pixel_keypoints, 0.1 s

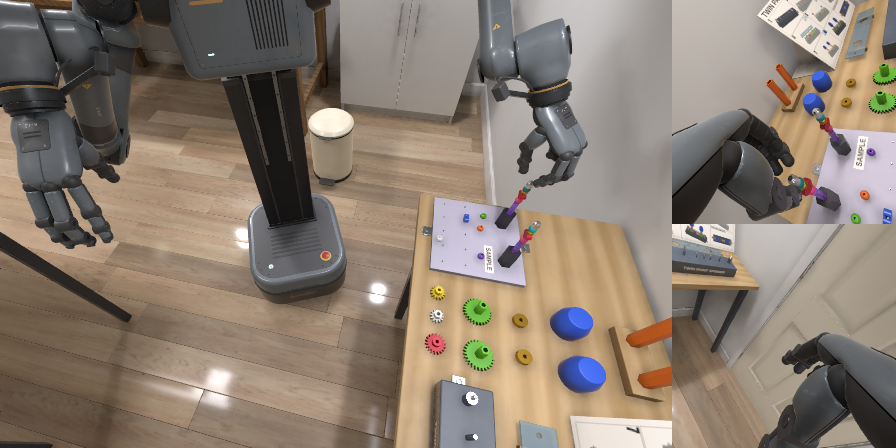R -348 -30 474, 2 58 81, 21 79 -57, 96, tips 17 -13 122, 29 106 124, 6 107 125, -18 107 121. L 390 -99 622, 2 58 82, -57 -66 48, 21, tips 17 -26 124, 25 -64 124, 6 -64 124, -13 -40 67. Base. Camera 639, -2 -58 -81

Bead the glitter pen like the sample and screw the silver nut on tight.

R207375499 L730353503686422497705433510t500497500i500499501m500499500r500500498 B500500500
